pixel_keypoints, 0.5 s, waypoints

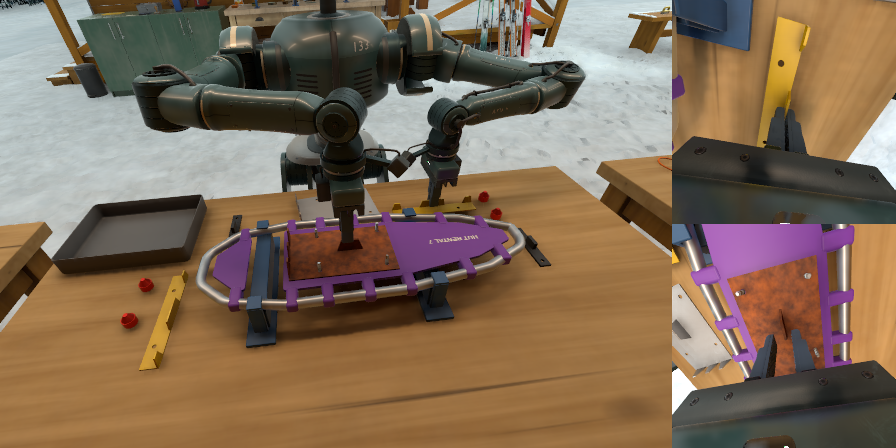R 18 11 581, 5 77 64, 11 63 -77, 22. L 236 -58 791, 5 77 64, -10 -63 77, 2. Base. Camera 501, -4 -77 -64

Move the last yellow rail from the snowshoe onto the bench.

R507439525 L603404508594467504596471511 B500500500
